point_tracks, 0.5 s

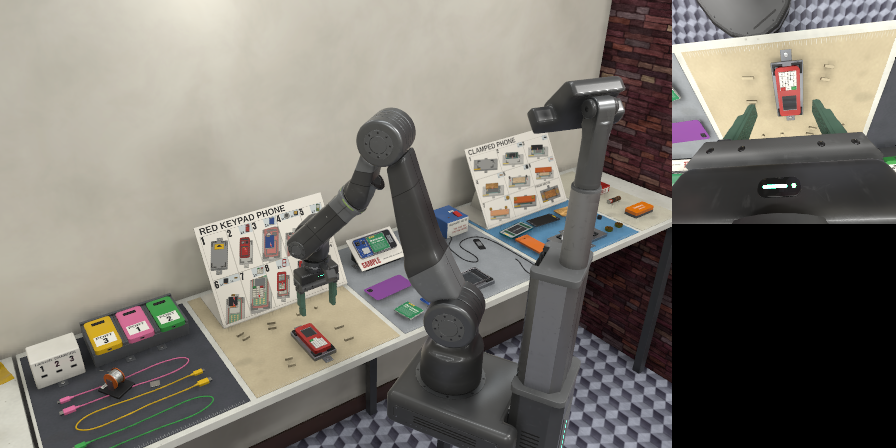R -49 216 1667, 2 88 47, -85 27 -45, 80. Base. Camera 1931, -3 -88 -47
0: (314.9, 265.9, 1.610)
1: (332.8, 298.2, 1.689)
2: (300.2, 310.5, 1.644)
base: (0.000, 0.000, 0.000)

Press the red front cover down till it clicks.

0: (315.4, 263.8, 1.605)
1: (333.5, 296.3, 1.684)
2: (300.8, 308.6, 1.639)
